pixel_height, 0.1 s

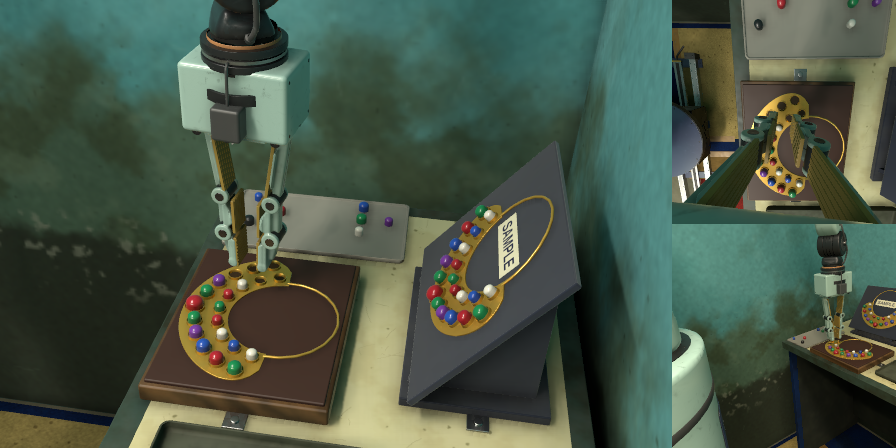R -83 559 788, 0 100 0, 96 0 -28, 22. Camera 639, 2 55 83, 100 -3 0

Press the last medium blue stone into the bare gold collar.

R276223084500500500500
